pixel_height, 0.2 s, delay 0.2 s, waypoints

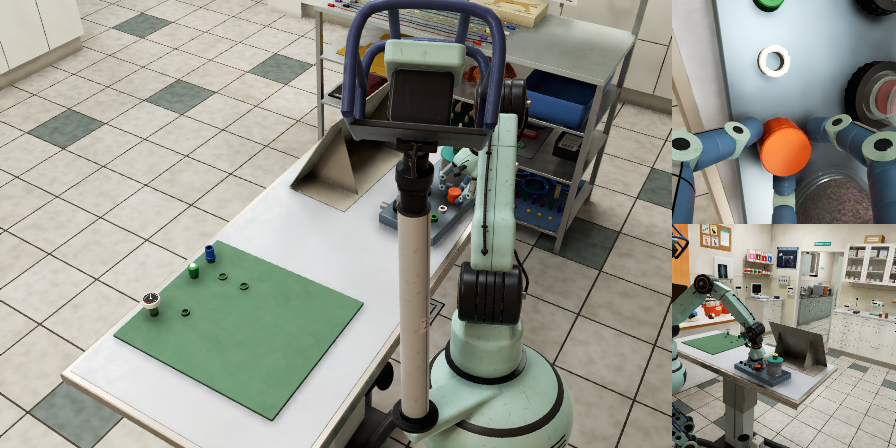R 319 1166 1512, -30 95 4, -34 -14 93, 35, tips 0 -26 147, 22 13 147, -22 13 147. Base. Camera 1225, 0 64 76, 100 0 0

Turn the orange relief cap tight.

R453193059501589500482t500507498i493495497m507495497 B500500500
